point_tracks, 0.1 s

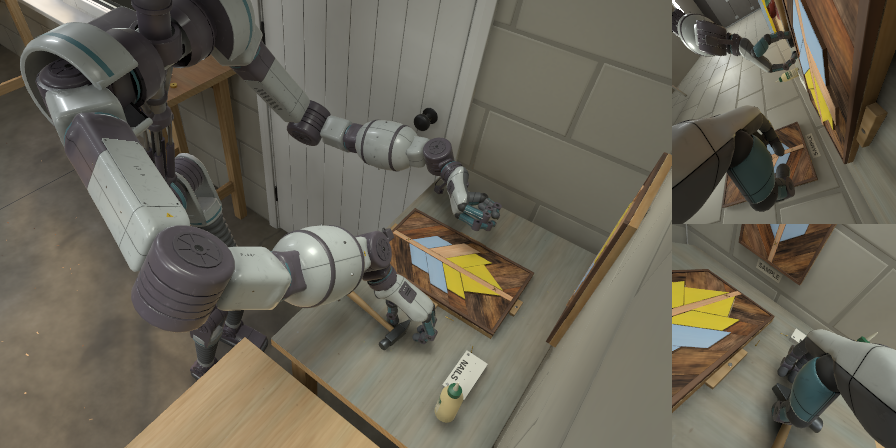R 171 240 1178, -1 66 75, 84 41 -35, 43, tips 20 25 153, 34 89 154, 9 89 154. L 417 -9 1271, 85 47 -24, 48 -52 71, 6, tips 24 -39 133, 26 -77 135, 9 -54 92. Base. Camera 1897, 3 -69 -73
0: (413.2, 296.5, 1.087)
1: (395.0, 317.8, 1.189)
2: (418.7, 330.6, 1.166)
3: (0.020, 0.025, 0.153)
4: (0.034, 0.089, 0.154)
5: (0.009, 0.089, 0.154)
10: (455.0, 198.0, 1.299)
11: (498.7, 216.9, 1.280)
12: (496.2, 222.0, 1.262)
13: (0.024, -0.039, 0.133)
14: (0.026, -0.077, 0.135)
15: (0.009, -0.054, 0.092)
base: (0.000, 0.000, 0.000)

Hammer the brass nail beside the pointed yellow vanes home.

0: (414.3, 292.0, 1.075)
1: (396.0, 313.9, 1.176)
2: (419.7, 326.7, 1.154)
3: (0.022, 0.026, 0.153)
5: (0.009, 0.090, 0.154)
10: (455.0, 197.9, 1.299)
11: (498.7, 216.8, 1.280)
12: (496.2, 222.0, 1.261)
13: (0.025, -0.039, 0.133)
15: (0.009, -0.054, 0.093)
